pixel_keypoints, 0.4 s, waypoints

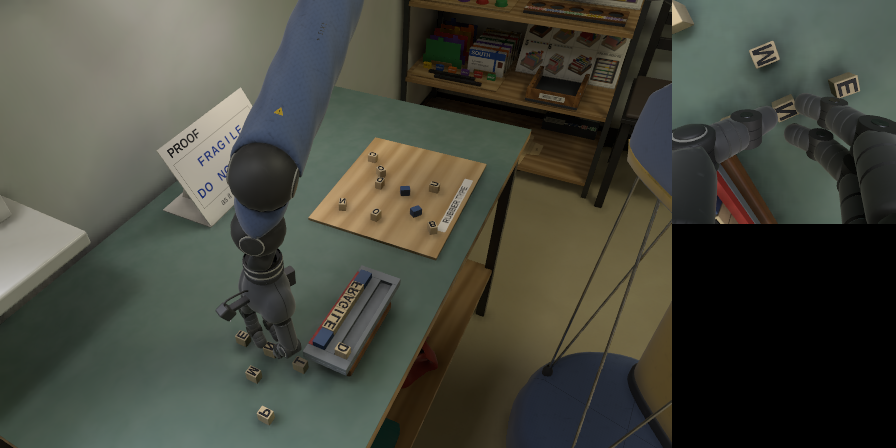R -106 202 932, 0 74 67, -61 -53 59, 10, tips 0 -17 175, 15 19 179, -15 11 175. Camera 797, -4 -75 -66

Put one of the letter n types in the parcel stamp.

R430583470439660477433648471t500509497i500487496m500499500
